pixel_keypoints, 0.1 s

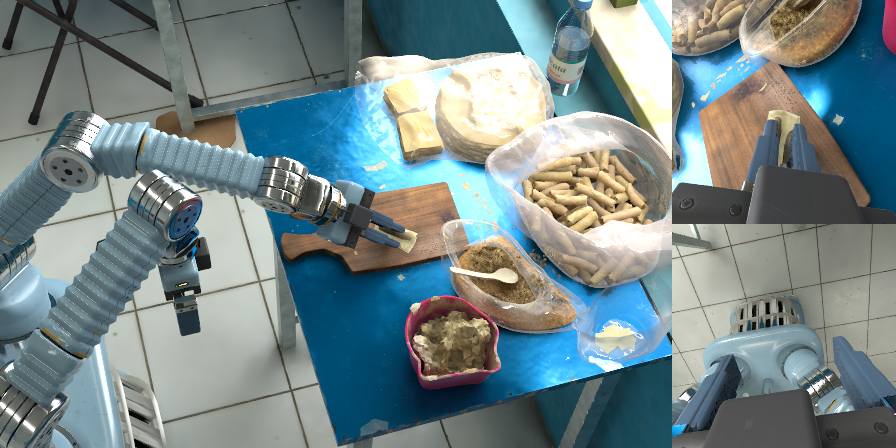R -219 104 1599, -1 57 82, 28 79 -55, 94. L 90 17 1800, 77 34 53, -35 93 -9, 15. Camera 2286, 1 -57 -82

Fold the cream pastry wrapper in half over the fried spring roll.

R338537500339558500355656500 L497477501551530501558500501
